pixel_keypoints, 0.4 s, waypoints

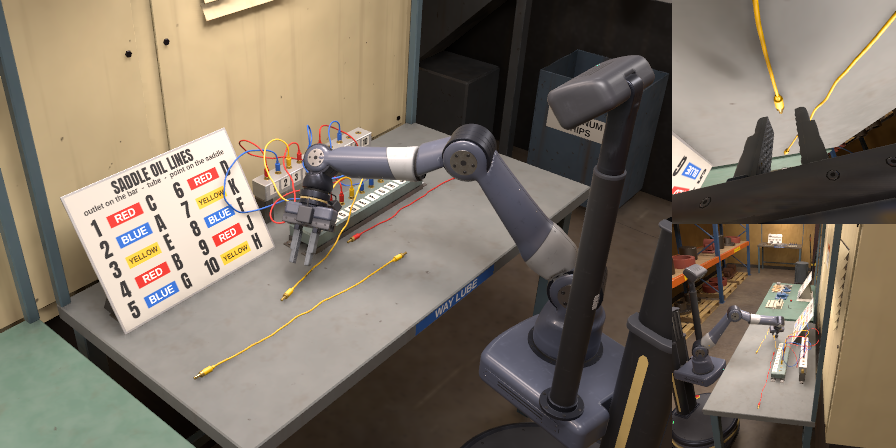R -78 77 1752, -21 97 -8, 94 18 -30, 24. Base. Camera 1937, 0 -84 -54

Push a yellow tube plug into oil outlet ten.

R475484502452558503470565501 B501501500
